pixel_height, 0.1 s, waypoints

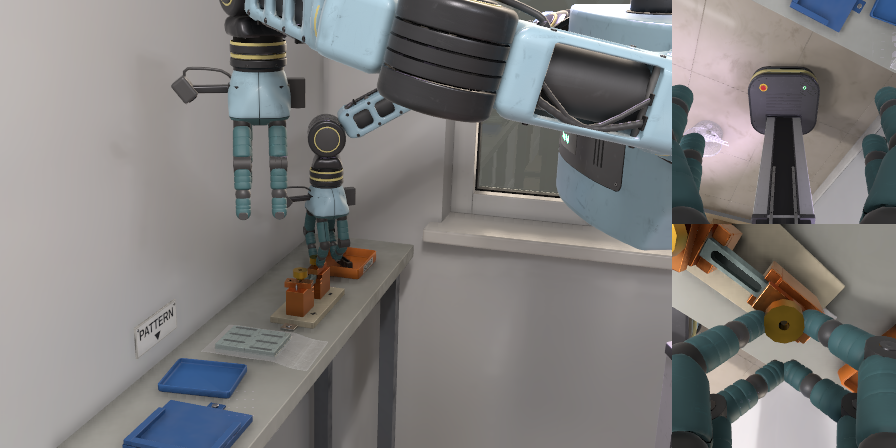R -14 534 1491, 0 100 0, -35 0 94, 18, tips 18 -17 131, 19 17 131, -19 5 127, -19 -5 127. L -81 258 933, 0 100 0, -8 0 100, 112, tips 19 66 131, 19 -66 131, -19 -66 131, -19 66 131. Base. Camera 618, 0 30 95, 100 -1 0

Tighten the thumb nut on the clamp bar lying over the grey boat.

R324258083500606500486t500522490i500467483m500482489r500517489 L261189360500500500500 B500500500
